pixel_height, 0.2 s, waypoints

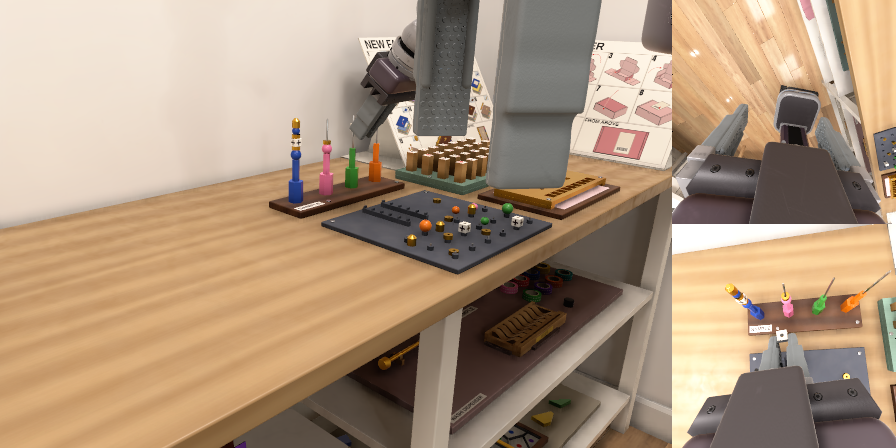R 49 170 949, -46 81 36, 62 0 78, 13. L 66 49 273, 0 100 0, -15 0 99, 94. Base. Camera 303, 1 33 94, 100 -3 0

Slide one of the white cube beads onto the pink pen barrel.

R351119142510506511496 L476130254500500500500 B500500500
